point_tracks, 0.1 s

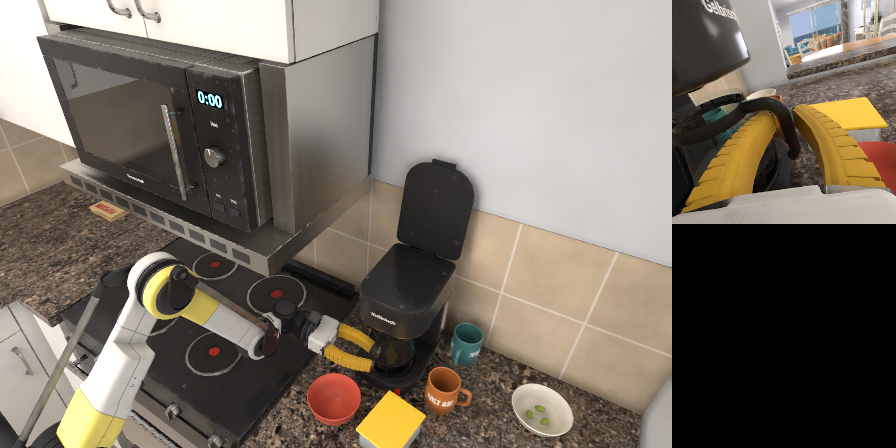R 95 333 1084, 89 35 -31, -46 56 -69, 24. Camera 1015, 0 -83 -56
0: (330.6, 337.6, 1.121)
1: (377.1, 351.6, 1.099)
2: (370.0, 365.4, 1.069)

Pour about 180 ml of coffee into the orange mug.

0: (325.1, 335.1, 1.128)
1: (371.3, 348.6, 1.104)
2: (364.0, 362.6, 1.076)
